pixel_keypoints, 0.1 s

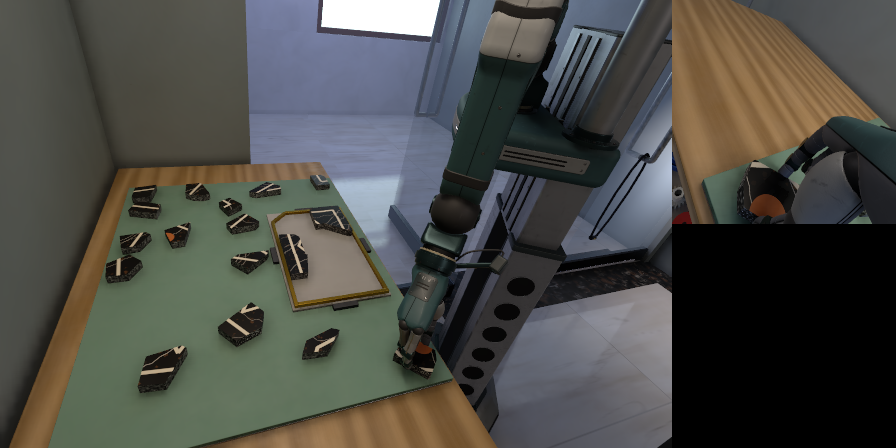R 132 208 575, 2 88 47, -65 37 -67, 28, tips 15 16 124, 15 75 125, 6 45 63. Base. Camera 515, 11 -82 -56

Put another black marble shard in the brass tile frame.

R580596521585680492573696514t501510499i501490498m500500500 B500500500
